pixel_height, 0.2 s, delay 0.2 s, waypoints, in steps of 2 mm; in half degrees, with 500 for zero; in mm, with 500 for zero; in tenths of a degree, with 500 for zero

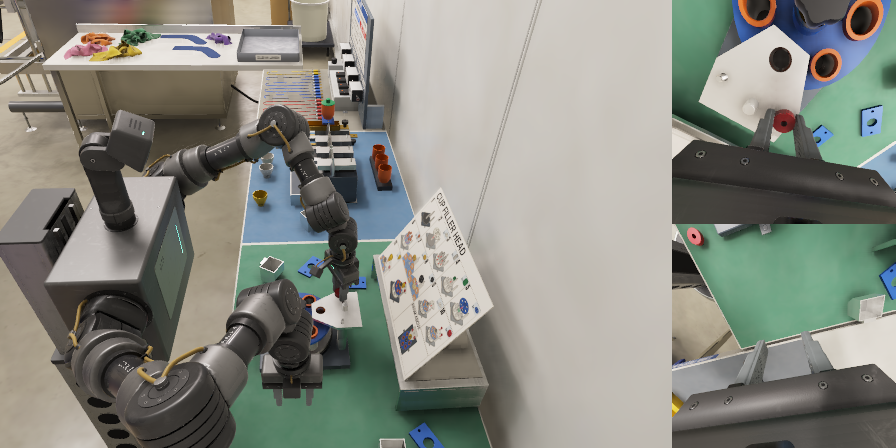R -58 851 476, 0 100 0, 100 0 3, 48. L 39 930 833, 0 100 0, -46 0 89, 27. Base. Camera 1869, 2 64 77, 100 -3 0

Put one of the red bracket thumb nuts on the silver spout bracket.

R293397509500500500500 L339291469500502500511 B500500500
